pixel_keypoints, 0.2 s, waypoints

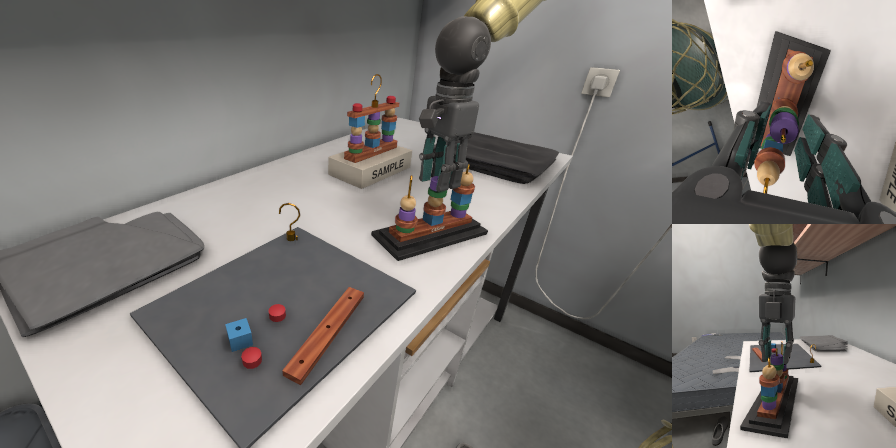R 207 -96 715, -1 86 51, -44 -47 77, 41. Camera 1204, 1 -86 -52

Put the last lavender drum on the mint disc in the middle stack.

R613335499614436496592418503
